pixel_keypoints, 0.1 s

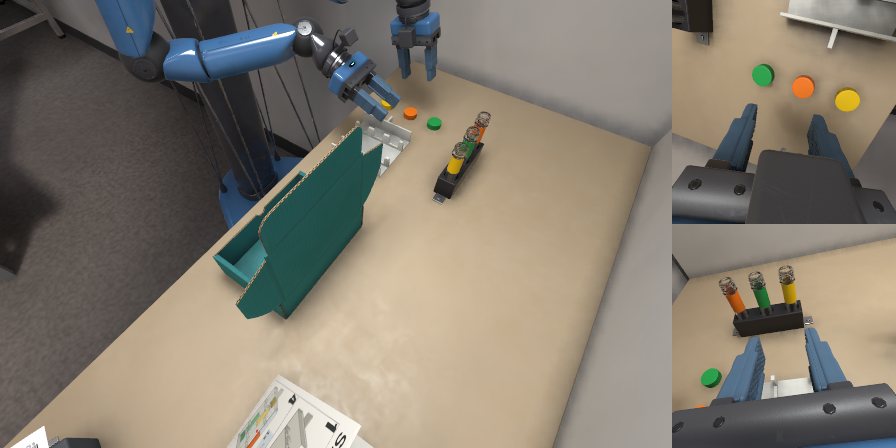R 108 -248 720, 77 64 2, -57 70 -43, 43. L 196 -360 813, 25 65 72, -78 -31 55, 55. Base. Camera 617, -3 -54 -84

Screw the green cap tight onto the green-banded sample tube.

R526290523576329512562353513 L595226513577296516604306526 B500500500
